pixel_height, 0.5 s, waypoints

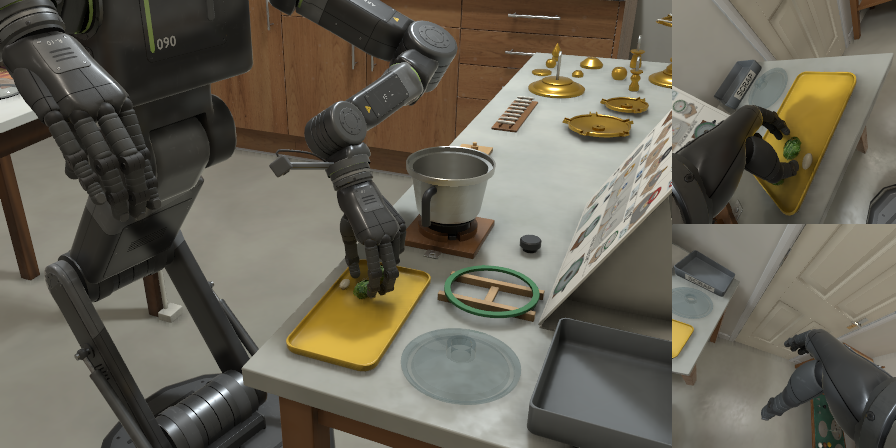R -219 265 614, 0 100 0, 76 0 -65, 96, tips 15 -12 123, 21 106 124, 4 106 125, -13 107 122, -28 104 102. L 29 555 906, 0 100 0, -51 0 86, 43, tips 15 -18 124, 24 -76 125, 6 -76 126, -10 -40 66, -22 -40 59. Base. Camera 584, -1 46 89, 100 3 0

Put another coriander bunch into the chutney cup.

R107182320500500500500 L365284019500499500498t500497500i500503500m500503500r500499500l501500500 B500500500
